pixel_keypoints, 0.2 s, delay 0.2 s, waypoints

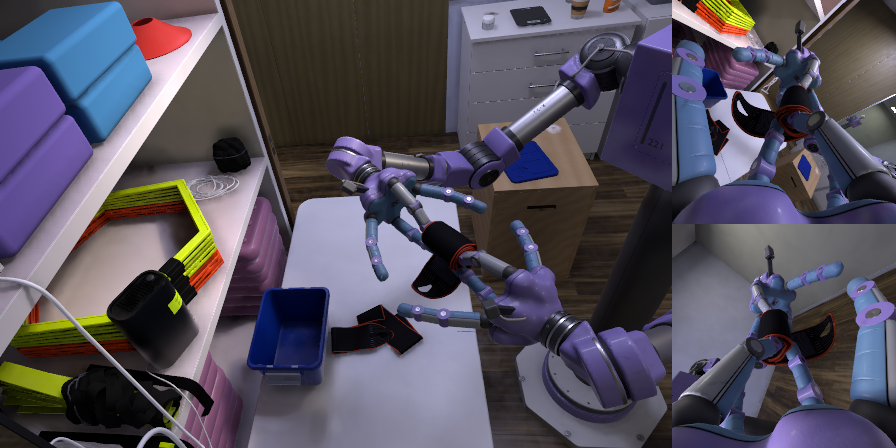R 176 28 820, 55 62 -56, 14 59 79, 2, tips 0 -11 182, 116 0 177, 4 11 183, -115 0 177. L 216 71 772, -52 -42 75, -27 -74 -61, 2, tips 0 13 182, 131 0 169, 3 -9 183, -131 0 169. Camera 1140, -15 -71 -69

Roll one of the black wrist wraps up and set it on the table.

R554463500594517503594525498t500506495i510500495m496490493r489500494 L680617499622554501624564497t500490494i499500500m497511495r500500501
